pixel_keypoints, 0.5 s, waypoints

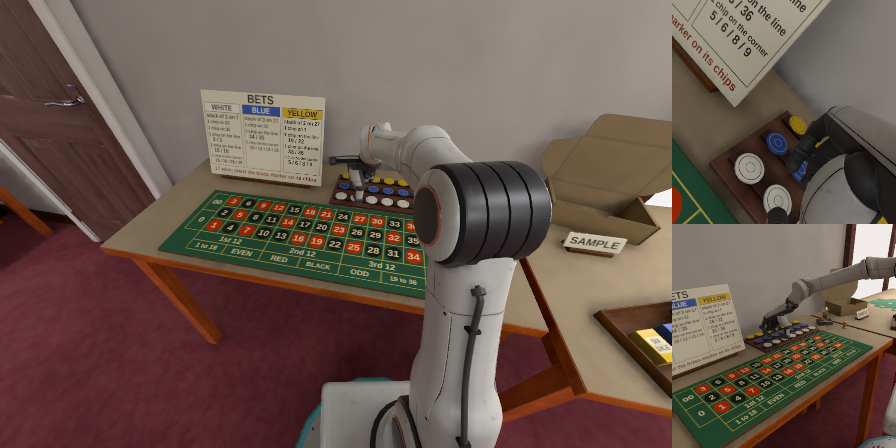R 68 -112 883, 0 72 69, -11 -69 72, 29, tips 23 32 155, 23 102 157, 9 62 106, -14 57 93, -30 56 84. Base. Camera 565, 0 -73 -69

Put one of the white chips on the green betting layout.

R519419518520469512516454520t500500500i500500500m500501500r500500500l500500500 B500500500
